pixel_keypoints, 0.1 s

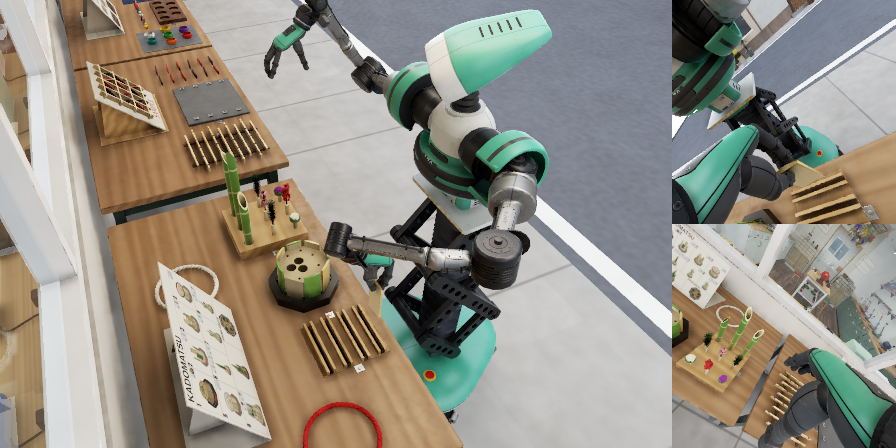R -148 -478 1669, 0 74 67, -91 29 -31, 96, tips 15 -12 123, 21 106 124, 4 106 125, -13 107 122, -28 104 102. L 102 150 1323, 0 74 67, -85 35 -39, 4, tips 15 -36 124, 24 -54 126, 7 -55 125, -10 -43 56, -22 -42 51. Base. Camera 1241, 0 -74 -67

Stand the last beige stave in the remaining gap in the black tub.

R450214500 L534534505530588505535582505t502483494i498508497m499507497r500500500l500500500 B500500500
